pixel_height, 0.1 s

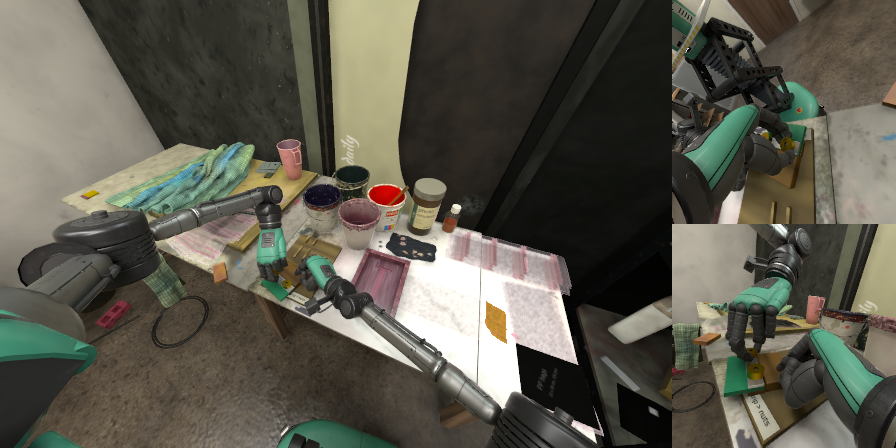R -131 562 385, -67 69 28, -18 -51 84, 0, tips 21 44 80, 17 51 125, 6 44 75, -10 40 66, -22 38 60. L -201 552 390, 3 100 0, -2 0 100, 16, tips 15 -32 123, 24 -64 125, 6 -63 125, -10 -43 56, -22 -42 51. Base. Camera 595, -3 69 73, 100 4 0

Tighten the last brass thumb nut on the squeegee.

R298275025499500499500t500500500i499501500m500500500r500500500l500500500 L272270042501501501485t501484495i498511497m500510496r500500500l501501500 B500500500
